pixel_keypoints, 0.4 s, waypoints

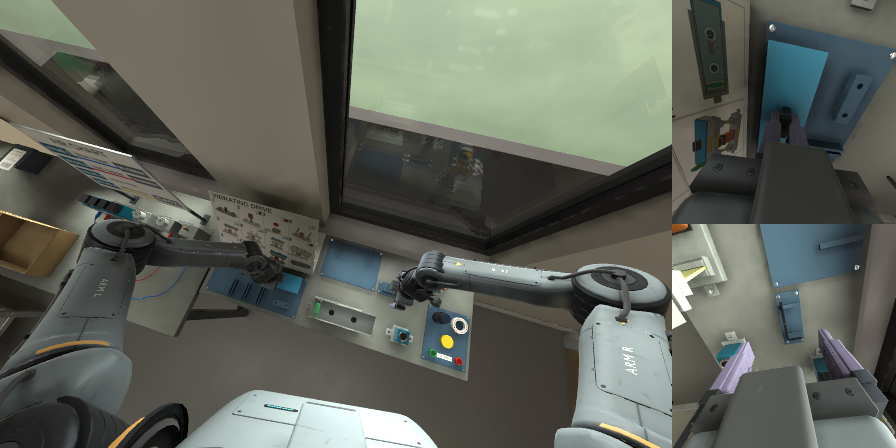R 223 244 808, 0 36 93, 29 -89 35, 94. L -235 223 911, 0 36 93, -29 89 -35, 14. Base. Head 8 69. Camera 966, 0 -36 -93

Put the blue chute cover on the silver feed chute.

L433573479440583484441576479 B500500500
